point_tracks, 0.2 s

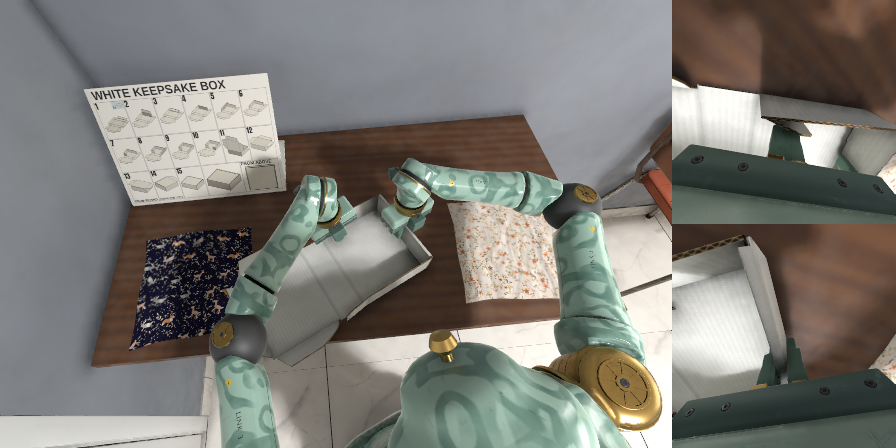R 162 18 838, 2 50 87, 85 -46 24, 9. L 6 29 832, 20 39 90, 83 -55 5, 0. Base. Camera 764, -2 -50 -87
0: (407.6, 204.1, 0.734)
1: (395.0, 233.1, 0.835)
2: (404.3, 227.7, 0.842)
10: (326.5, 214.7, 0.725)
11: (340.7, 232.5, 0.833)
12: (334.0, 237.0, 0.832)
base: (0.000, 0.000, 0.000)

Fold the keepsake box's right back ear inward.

0: (407.1, 206.0, 0.743)
1: (395.3, 234.5, 0.843)
2: (403.8, 229.6, 0.850)
10: (326.1, 214.4, 0.728)
11: (340.3, 232.2, 0.836)
12: (333.6, 236.7, 0.835)
